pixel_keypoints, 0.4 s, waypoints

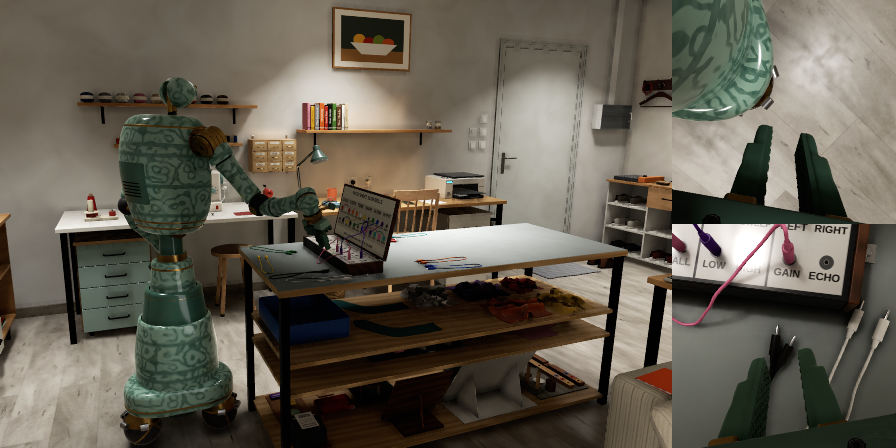R -44 84 2037, 30 84 46, 68 15 -72, 24. L -856 332 2589, -13 99 5, -79 -13 60, 20. Base. Camera 1404, 1 -98 -20

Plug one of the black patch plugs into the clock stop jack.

R459514517475545513478549509 L328563500
